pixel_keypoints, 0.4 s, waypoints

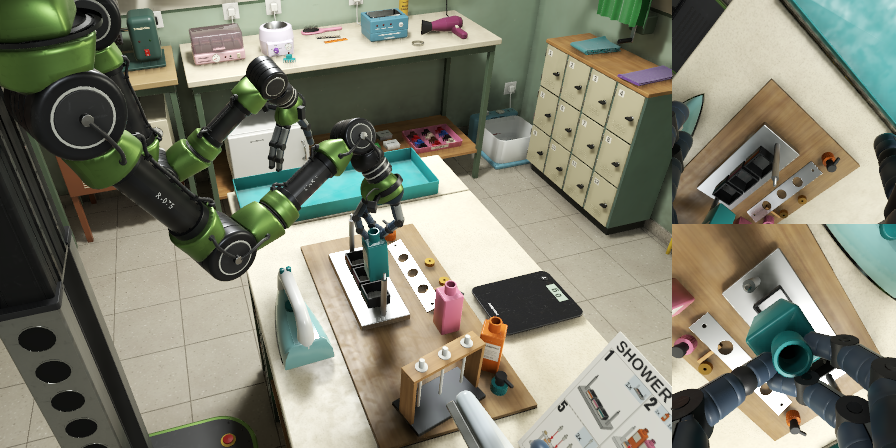R 91 18 1265, -5 81 59, -97 -18 17, 3, tips 0 -12 142, 12 22 147, -12 -6 140. L -109 -185 1457, 3 81 59, 56 -51 66, 126, tips 0 75 145, 12 -74 147, -12 -74 147. Base. Camera 1006, -3 -80 -59

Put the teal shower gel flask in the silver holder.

R545465518544531518537528517t500521490i500466484m500493496 L453327500 B500500500
